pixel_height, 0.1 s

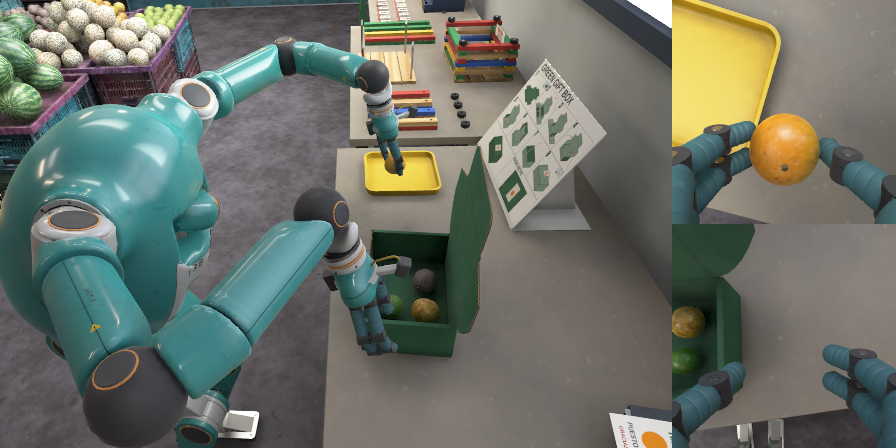R 53 610 499, 37 93 -4, -13 1 -99, 59, tips 0 -39 145, 12 38 147, -12 38 146. L 121 659 1051, 24 97 3, 21 -2 -98, 45, tips 0 33 145, 12 -29 147, -12 -29 146. Base. Camera 790, -2 63 78, 100 4 0

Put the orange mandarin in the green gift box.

R384325180500500500501t500500500i500500501m500500500 L401170139500514499485t500491498i500506499m500506498 B500500500
